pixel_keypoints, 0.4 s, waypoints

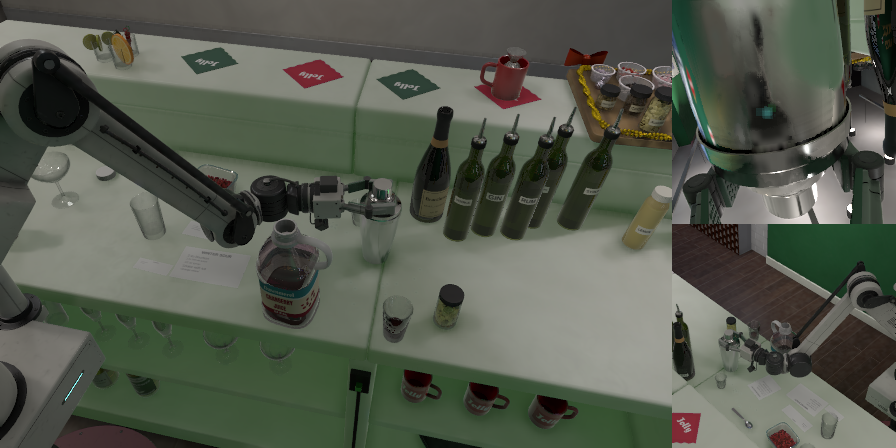R 110 -57 1019, 100 -2 -3, 1 -70 72, 59. Base. Camera 853, 1 -71 -70

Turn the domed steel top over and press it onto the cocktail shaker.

R494459498554488485549432513 B500500500
